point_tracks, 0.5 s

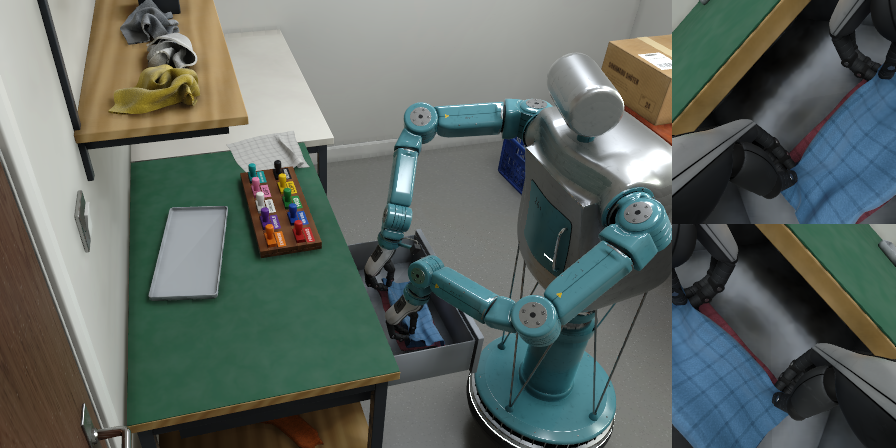R 146 171 1766, 36 66 65, -88 48 1, 2, tips 15 44 122, 21 58 124, 4 64 124. L 191 282 1624, 37 70 61, 91 -40 -10, 1, tips 16 -41 123, 21 -55 124, 4 -58 124. Base. Camera 1901, 1 -79 -61
0: (372.6, 256.7, 1.688)
1: (389.7, 281.3, 1.766)
2: (383.0, 284.9, 1.766)
3: (0.015, 0.044, 0.122)
4: (0.021, 0.058, 0.124)
5: (0.004, 0.064, 0.124)
10: (393.4, 302.4, 1.550)
11: (411.6, 329.2, 1.623)
12: (404.2, 332.2, 1.625)
13: (0.016, -0.041, 0.123)
14: (0.021, -0.055, 0.124)
15: (0.004, -0.058, 0.124)
base: (0.000, 0.000, 0.000)

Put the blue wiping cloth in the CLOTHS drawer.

0: (369.3, 258.8, 1.689)
1: (385.7, 283.9, 1.768)
2: (379.4, 287.2, 1.768)
3: (0.016, 0.047, 0.121)
4: (0.020, 0.056, 0.123)
10: (390.0, 304.5, 1.552)
11: (407.6, 331.4, 1.625)
12: (400.5, 334.3, 1.627)
13: (0.016, -0.046, 0.121)
14: (0.021, -0.051, 0.123)
15: (0.004, -0.057, 0.124)
